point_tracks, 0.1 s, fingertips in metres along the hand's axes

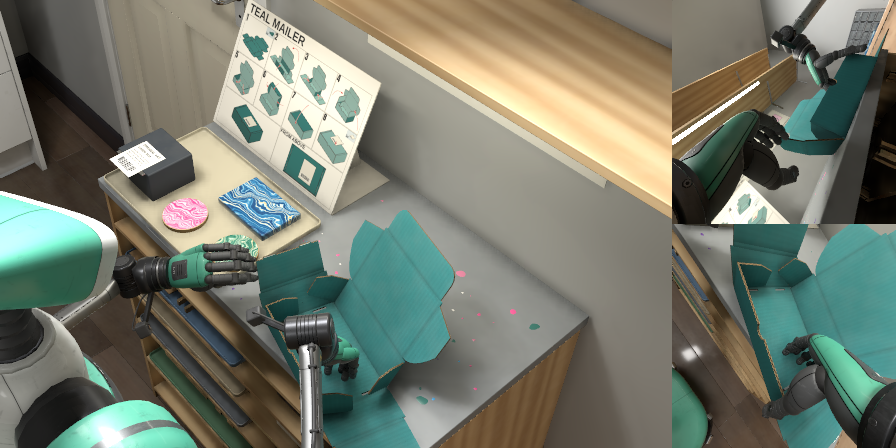R -28 275 1481, -10 85 52, 42 -43 80, 91, tips 16 -4 125, 21 95 125, 1 109 122, -12 93 122, -27 91 109. L -165 98 1599, 92 5 40, -40 23 89, 43, tips 15 -17 124, 21 -76 125, 4 -76 125, -13 -77 121, -27 -79 109. Base. Camera 2083, 1 -71 -70
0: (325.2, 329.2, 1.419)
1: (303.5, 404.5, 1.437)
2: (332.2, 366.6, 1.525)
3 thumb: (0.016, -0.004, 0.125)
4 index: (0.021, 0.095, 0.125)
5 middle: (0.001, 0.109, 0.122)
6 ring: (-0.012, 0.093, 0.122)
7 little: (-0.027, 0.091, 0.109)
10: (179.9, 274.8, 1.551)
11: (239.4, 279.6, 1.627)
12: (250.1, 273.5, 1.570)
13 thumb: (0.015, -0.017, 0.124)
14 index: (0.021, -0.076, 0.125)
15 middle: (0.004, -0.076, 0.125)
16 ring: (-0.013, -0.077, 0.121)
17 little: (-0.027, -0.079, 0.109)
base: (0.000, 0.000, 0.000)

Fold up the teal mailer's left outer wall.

0: (326.0, 333.3, 1.429)
1: (303.0, 405.3, 1.448)
2: (328.7, 375.0, 1.526)
3 thumb: (0.015, -0.003, 0.125)
5 middle: (0.004, 0.101, 0.126)
7 little: (-0.028, 0.094, 0.107)
10: (181.8, 276.0, 1.546)
11: (241.1, 281.1, 1.623)
12: (252.3, 274.8, 1.565)
13 thumb: (0.015, -0.018, 0.124)
14 index: (0.021, -0.077, 0.125)
15 middle: (0.004, -0.078, 0.126)
